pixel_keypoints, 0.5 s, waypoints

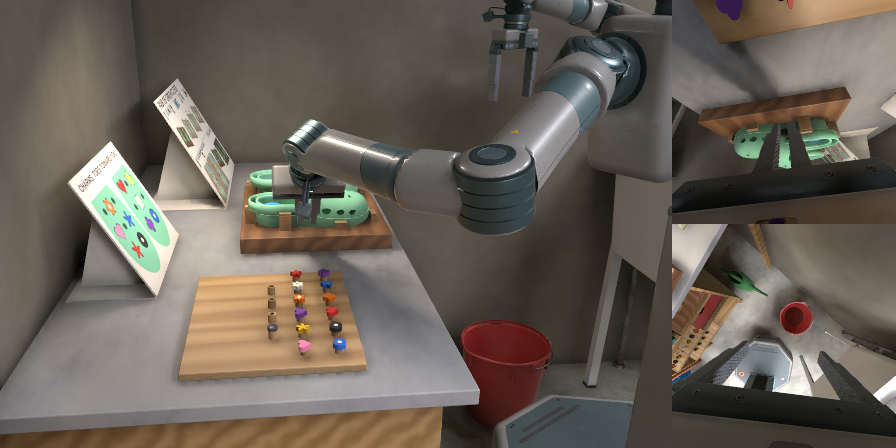R 460 -343 1697, 0 94 34, 80 -20 57, 128. L -58 -15 1280, -6 43 90, -100 3 -8, 14. Base. Camera 501, 0 -94 -34

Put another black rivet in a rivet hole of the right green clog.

R676236500653309500689302500 L470441510465484509475484508 B500500500
